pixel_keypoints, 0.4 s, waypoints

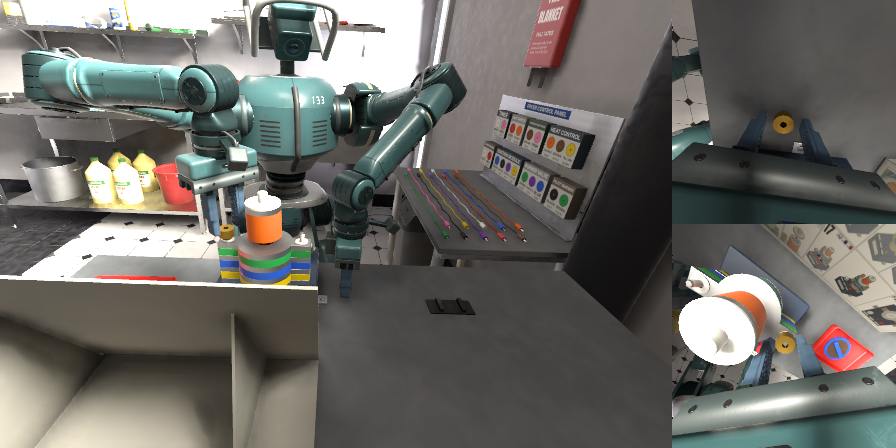R -184 -1 540, -5 88 47, -66 32 -68, 34. L 20 125 675, -5 89 45, -7 44 -89, 46. Base. Camera 1253, 5 -89 -45

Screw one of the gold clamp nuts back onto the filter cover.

R381400506399495512378515496 L513512500 B499500500
